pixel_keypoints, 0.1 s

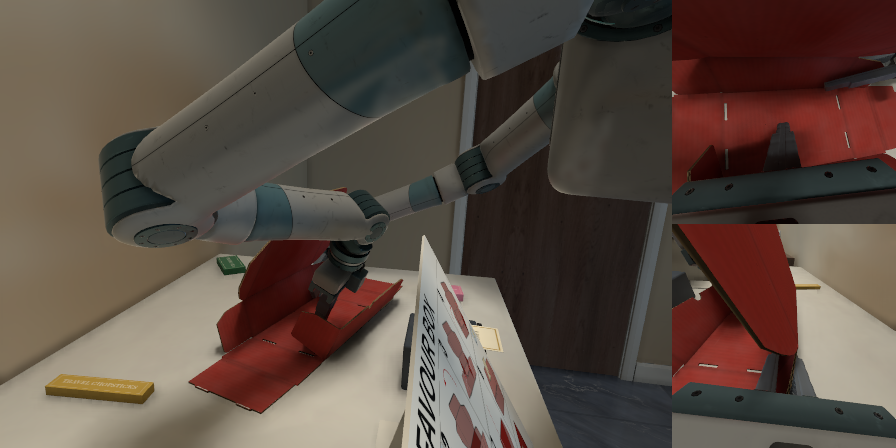R -60 150 964, -43 63 -65, -87 -10 48, 16. L -32 187 831, -28 76 58, 48 -41 78, 0. Base. Camera 393, 2 -97 -23

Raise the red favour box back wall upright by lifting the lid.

R496548494479603494468600491 L499583503486642502480651502 B500500500
